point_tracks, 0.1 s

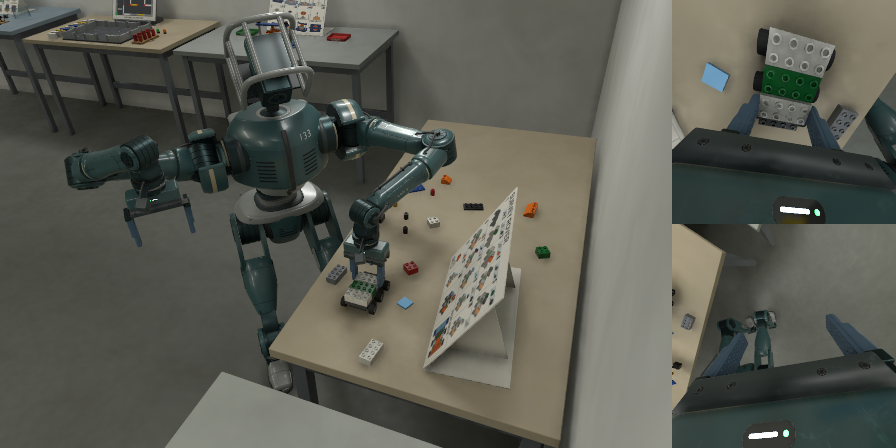R -392 22 1218, 7 82 57, -93 26 -25, 110. L 85 146 1422, 7 82 57, -90 -20 39, 62. Base. Camera 996, -7 -81 -58
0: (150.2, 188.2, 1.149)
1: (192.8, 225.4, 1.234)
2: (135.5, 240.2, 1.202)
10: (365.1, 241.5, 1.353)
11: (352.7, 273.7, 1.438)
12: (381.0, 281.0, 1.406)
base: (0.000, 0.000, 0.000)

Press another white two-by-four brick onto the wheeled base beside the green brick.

0: (150.4, 188.4, 1.149)
1: (193.0, 225.6, 1.234)
2: (135.6, 240.5, 1.202)
10: (365.3, 245.7, 1.361)
11: (354.8, 277.6, 1.445)
12: (379.6, 284.0, 1.416)
